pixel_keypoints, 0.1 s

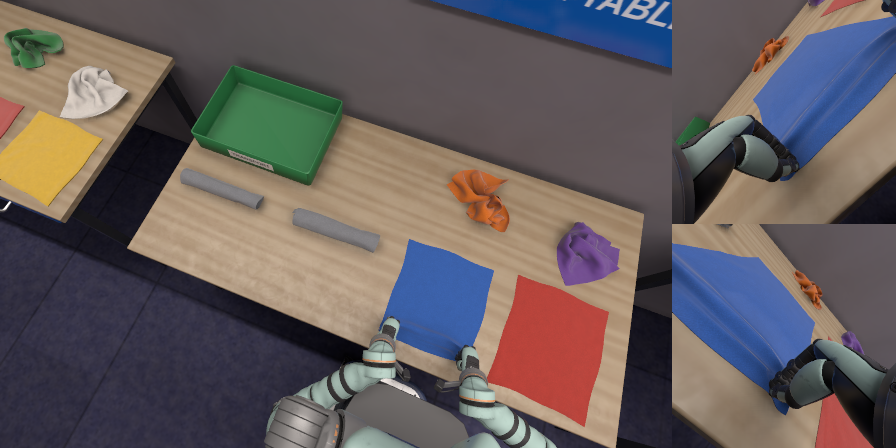R 347 376 1044, 0 34 94, 39 -87 31, 0, tips 12 31 104, 18 35 103, 4 41 105. L 150 307 1068, 0 33 94, -38 87 -31, 0, tips 13 -32 104, 15 -39 104, 3 -42 105. Base. Camera 1122, 0 -34 -94

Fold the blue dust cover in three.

R636697502620703502622692502t502514495i498494497m499496498 L557653502550663502552653502t501484494i501508496m501505497 B500500500
